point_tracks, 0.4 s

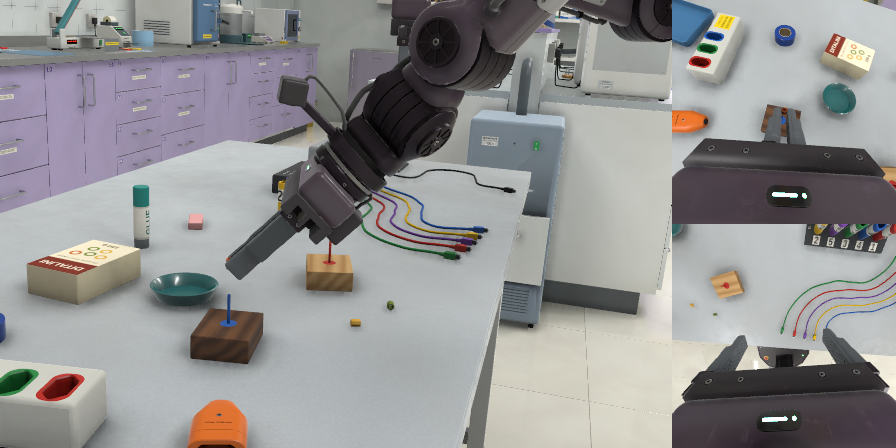R 93 -176 1007, -5 96 27, 11 -26 96, 110. L -88 35 713, -75 65 16, -2 -26 96, 7. Camera 313, 5 -96 -26
0: (411.6, -2.8, 0.975)
1: (403.1, 95.8, 0.945)
2: (405.5, 86.7, 1.070)
10: (336.2, 176.5, 0.693)
11: (242.8, 255.6, 0.726)
12: (240.0, 264.7, 0.699)

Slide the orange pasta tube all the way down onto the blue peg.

0: (411.6, -2.7, 0.976)
1: (403.2, 95.7, 0.945)
2: (405.4, 86.9, 1.070)
10: (336.3, 180.0, 0.694)
11: (243.0, 258.9, 0.727)
12: (240.2, 268.0, 0.701)
